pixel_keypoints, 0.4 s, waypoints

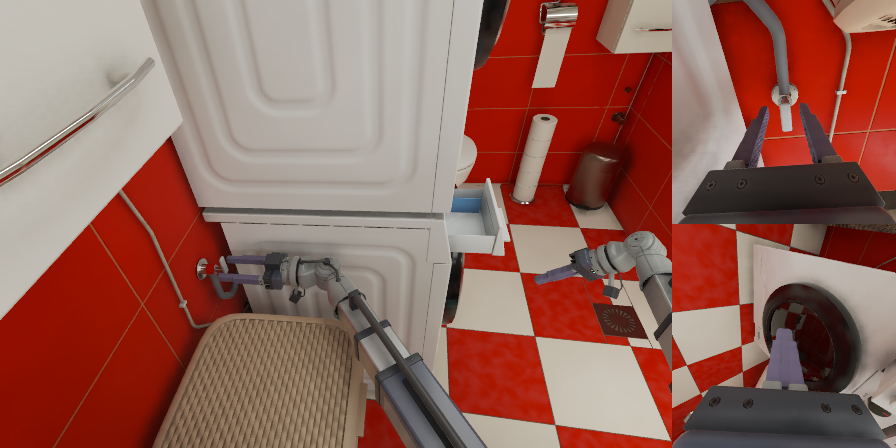R 539 146 1026, -59 39 71, -78 -49 -38, 0. L -253 104 913, -99 -3 15, -14 66 -74, 45. Camera 1359, -8 -75 -65

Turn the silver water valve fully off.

R749560500705584501699578499 L437568501384577506392551497
